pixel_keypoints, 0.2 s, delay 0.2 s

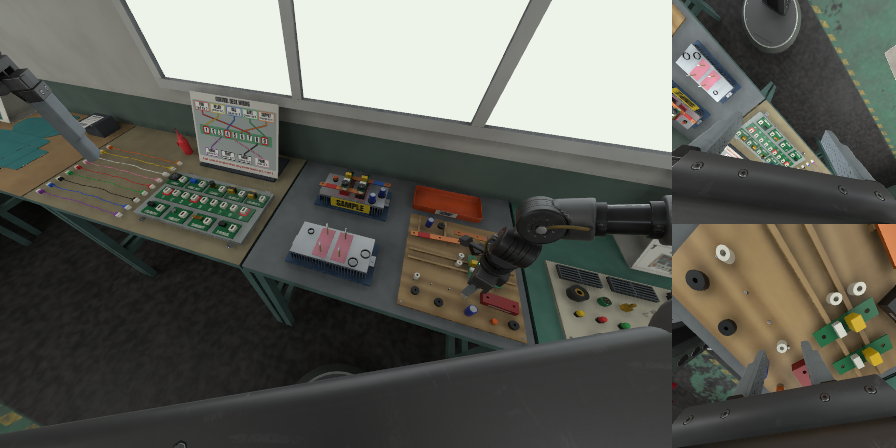R 394 178 675, -1 61 79, 65 -60 47, 47. L -366 -76 273, 0 61 79, -94 28 -22, 110. Base. Camera 1531, 0 -61 -79

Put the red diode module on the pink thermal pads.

R689580485662621483662591492 L092210501 B500500500
